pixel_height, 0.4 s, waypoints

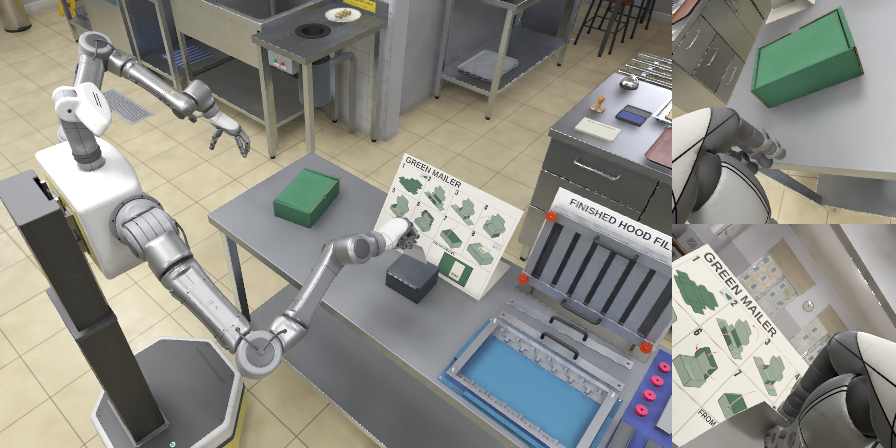R 203 1037 1038, 58 78 23, 53 -58 62, 0, tips 17 42 134, 19 54 135, 7 49 68, -11 46 60. L -399 1101 1580, -14 99 1, -99 -14 7, 104, tips 9 10 133, 25 -112 135, 7 -113 135, -11 -113 131. Base. Camera 1245, 0 68 73, 100 1 0

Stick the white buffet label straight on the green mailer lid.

R398233206501481500501t501510497i501490495m500499500r500499501 L236157139499476502500t500500500i500499500r500500500 B500500500
